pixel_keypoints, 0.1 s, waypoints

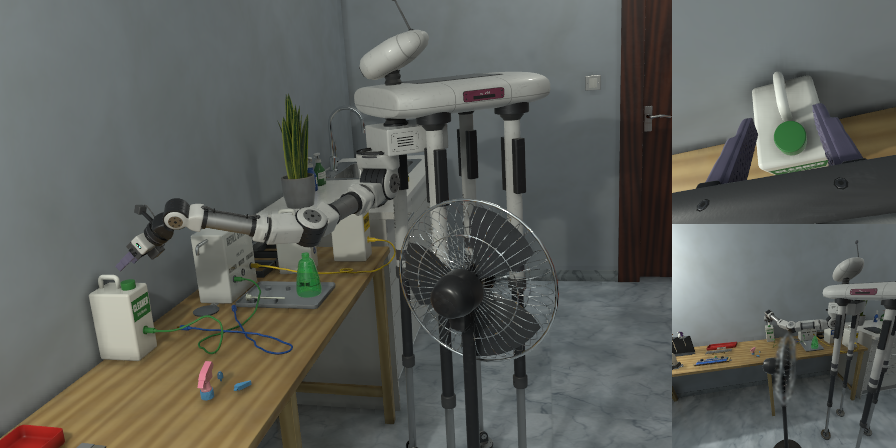R -575 105 1854, -70 59 40, 30 -27 92, 54. Base. Camera 786, -9 -96 -25

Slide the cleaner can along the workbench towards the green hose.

R313516502280559502295546502 B500500500
